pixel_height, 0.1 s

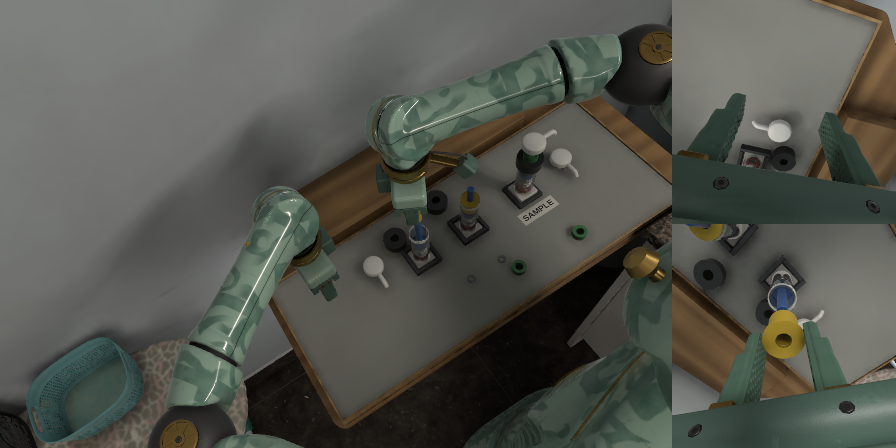R -21 754 411, 0 100 -1, 1 -1 -100, 33. L -183 801 320, 0 100 -1, -55 0 83, 64. Base. Camera 978, -17 87 45, 98 19 0

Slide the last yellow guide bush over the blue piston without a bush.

R414210208501500499490 L317276177 B500500500
